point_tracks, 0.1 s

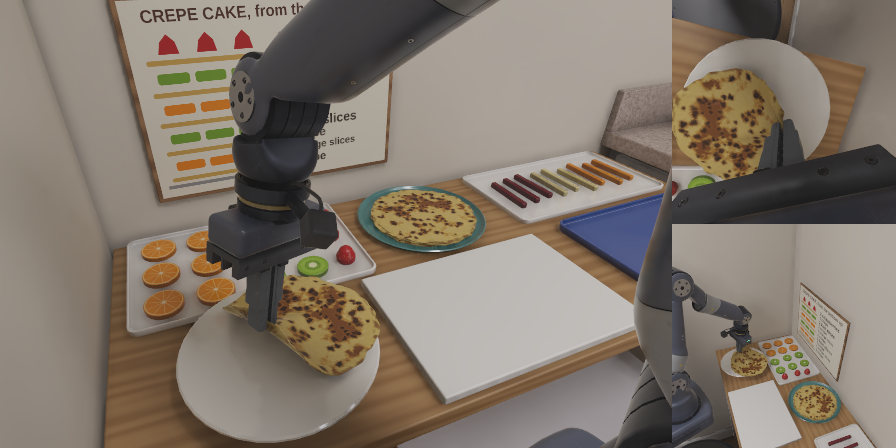R -77 96 459, -13 91 39, -63 22 -75, 3. Base. Camera 437, -1 -85 -53
0: (270.1, 208.6, 0.412)
1: (269.7, 310.0, 0.467)
2: (253.2, 318.3, 0.450)
base: (0.000, 0.000, 0.000)

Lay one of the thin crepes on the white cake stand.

0: (250.5, 228.9, 0.402)
1: (261.6, 324.5, 0.465)
2: (243.4, 335.9, 0.447)
